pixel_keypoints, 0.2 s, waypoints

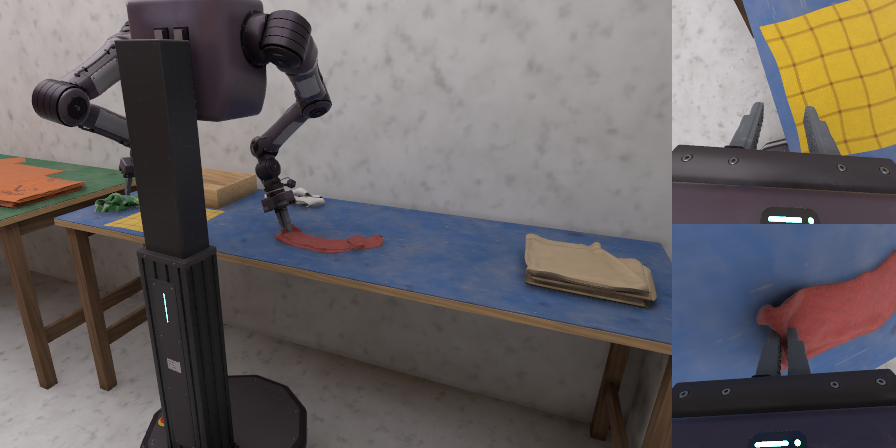R -164 16 1533, 30 95 6, 79 -21 -57, 7. L -663 -113 1513, -38 73 57, 71 -16 68, 43. Base. Camera 576, 0 -94 -35

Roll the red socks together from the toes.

R440456499449507499452506503 L306404500 B500500500
